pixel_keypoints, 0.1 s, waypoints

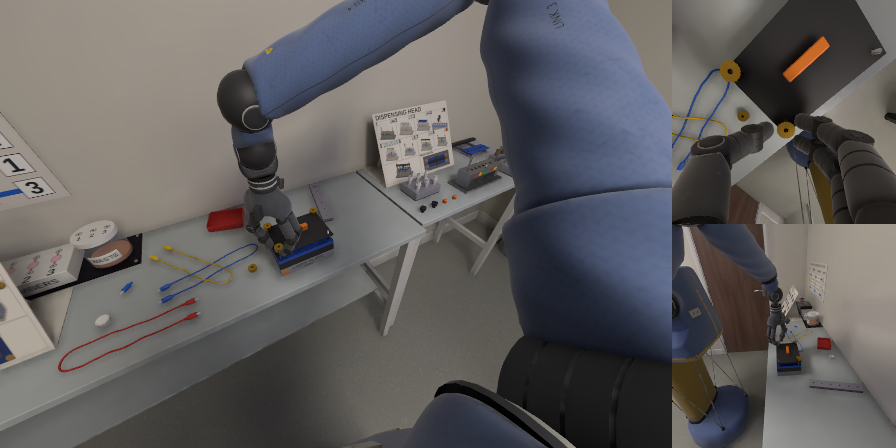R -155 52 646, 0 75 67, 96 18 -20, 26, tips 0 -25 177, 15 23 178, -15 23 179. Base. Camera 592, 0 -75 -66

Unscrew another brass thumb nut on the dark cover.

R433473503439520514444533491t500501500i500501500m500500500 B500500500
